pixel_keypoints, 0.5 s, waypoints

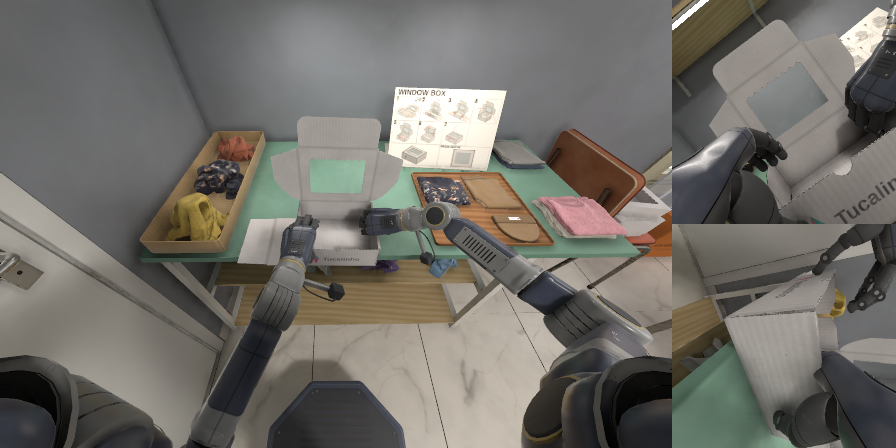R 114 13 728, -10 3 99, -99 10 -10, 3, tips 12 40 123, 21 62 124, 3 56 126, -12 56 121, -27 59 109. L -63 46 614, 8 6 99, -10 99 -6, 72, tips 15 -3 125, 21 -90 125, 4 -91 125, -13 -91 122, -28 -92 108. Base. Head 0 49. Camera 586, 0 -66 -75

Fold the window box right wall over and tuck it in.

R546506508536506506532506507t505515494i500500500m501493497r500499499l500500500 L466524504474547503477501503t500499500i500500500m500500500r500500500l500500500 B500500500
